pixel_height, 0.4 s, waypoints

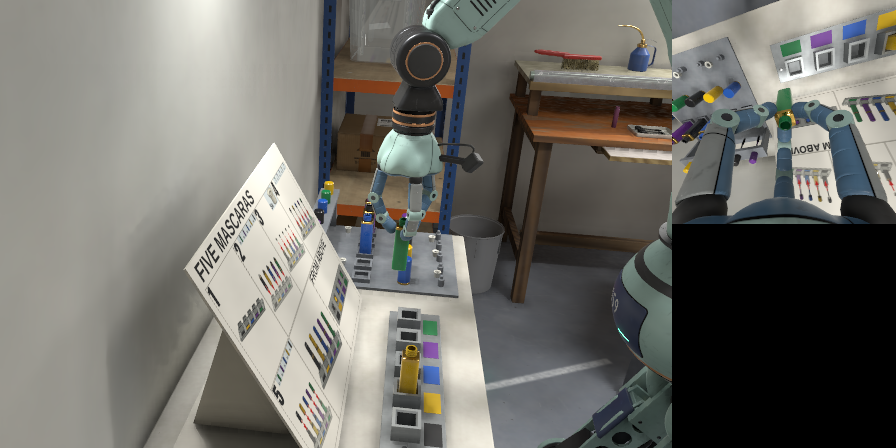R 117 399 897, 0 100 1, -78 1 -63, 19, tips 0 -18 146, 15 9 146, -14 9 146. Base. Camera 559, 2 41 91, 100 -4 0

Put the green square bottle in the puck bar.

R408234159499501500485t500516492i481488489m519488488 B500500500
